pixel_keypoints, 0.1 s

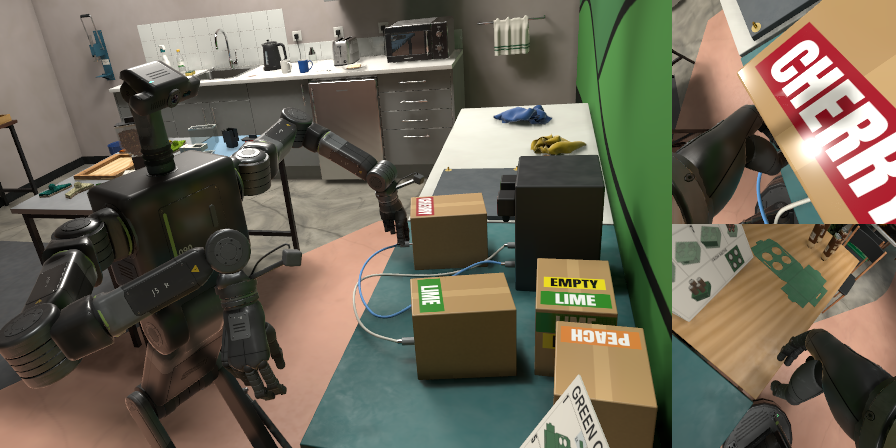R -95 246 943, 33 71 63, -4 67 -74, 32, tips 15 23 124, 24 71 125, 7 70 125, -10 40 66, -21 39 59. L 203 53 1747, 16 99 -5, -25 -1 -97, 11, tips 13 -34 124, 23 -60 125, 2 -59 124, -10 -43 56, -22 -42 51. Base. Camera 857, -13 -90 -42

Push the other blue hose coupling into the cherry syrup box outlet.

R410659500443706498439743502t500500500i500500500m500500500r500500500l500500500 L561465498567524501568523495t504465483i498516493m503517491r500500500l500500500 B500500500
